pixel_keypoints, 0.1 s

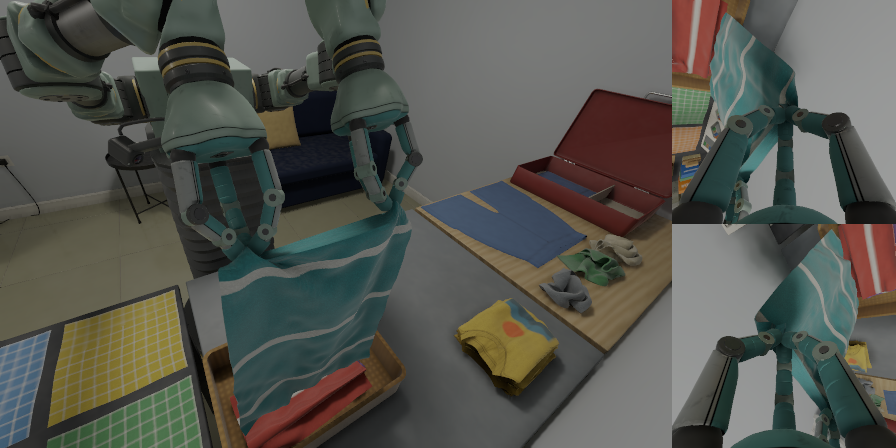R -90 20 281, 23 96 13, 50 -23 83, 0, tips 0 -11 146, 3 3 147, -6 4 146. L 64 -33 357, 22 97 12, 97 -22 -5, 0, tips 0 9 145, 5 -3 146, -9 -3 146. Base. Camera 1492, 8 -79 -61

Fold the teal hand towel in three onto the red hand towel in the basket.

R380359475388558398436530527t500529480i466479463m534480467 L534324477578461471533477475t500473481i468519467m536519467 B500500500
